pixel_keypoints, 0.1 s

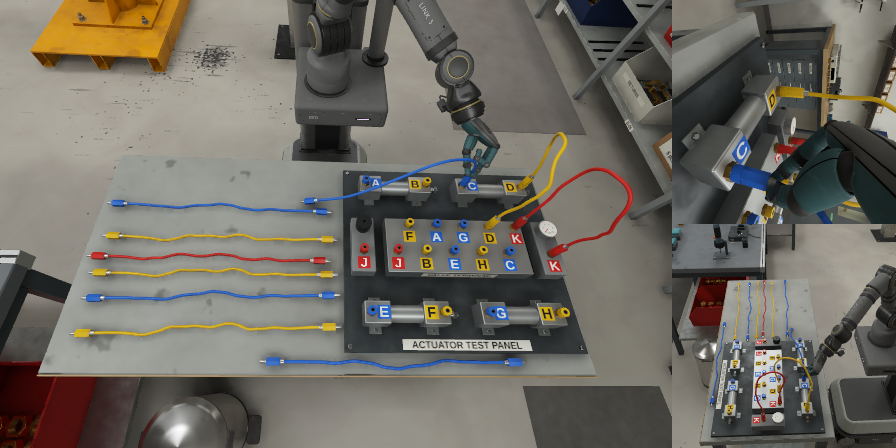R 302 -115 696, -20 91 36, 97 25 -8, 0, tips 10 32 104, 14 46 106, 6 38 53. Base. Camera 1482, 5 -44 -89

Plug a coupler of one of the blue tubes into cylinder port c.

R655339495627419498639423498t505523490i505473486m500500500 B500500500
